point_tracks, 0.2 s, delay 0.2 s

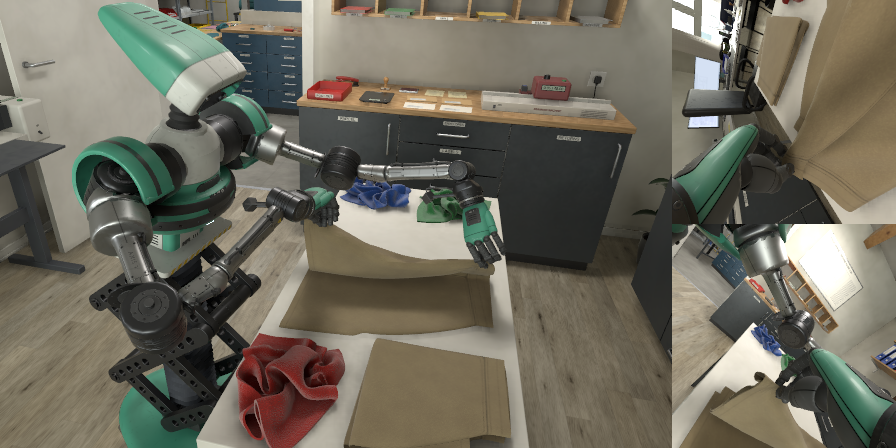R -40 -5 1193, 26 61 75, 23 -79 56, 0, tips 15 48 124, 22 61 127, 3 45 124, -12 47 122, -28 49 109. L 367 85 1190, 51 76 40, 25 -58 78, 0, tips 19 -46 123, 22 -62 125, 4 -47 124, -13 -51 121, -28 -52 109. Base. Camera 1520, 2 -88 -47
0: (303.4, 188.4, 1.103)
1: (317.6, 224.3, 1.187)
2: (319.6, 217.8, 1.199)
3: (0.015, 0.048, 0.124)
4: (0.022, 0.061, 0.127)
5: (0.003, 0.045, 0.124)
6: (-0.012, 0.047, 0.122)
7: (-0.028, 0.049, 0.109)
10: (466.0, 220.6, 1.142)
11: (486.2, 255.5, 1.198)
12: (486.1, 260.8, 1.183)
13: (0.019, -0.046, 0.123)
14: (0.022, -0.062, 0.125)
15: (0.004, -0.047, 0.124)
16: (-0.013, -0.051, 0.121)
17: (-0.028, -0.052, 0.109)
base: (0.000, 0.000, 0.000)

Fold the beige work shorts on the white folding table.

0: (299.8, 200.9, 1.090)
1: (315.1, 234.7, 1.177)
2: (317.1, 227.8, 1.187)
3: (0.016, 0.063, 0.118)
4: (0.021, 0.047, 0.122)
5: (0.004, 0.042, 0.123)
10: (464.7, 226.9, 1.135)
11: (485.4, 260.7, 1.193)
12: (485.3, 266.2, 1.178)
13: (0.019, -0.071, 0.108)
14: (0.020, -0.047, 0.120)
15: (0.005, -0.039, 0.121)
16: (-0.013, -0.050, 0.121)
17: (-0.028, -0.053, 0.109)
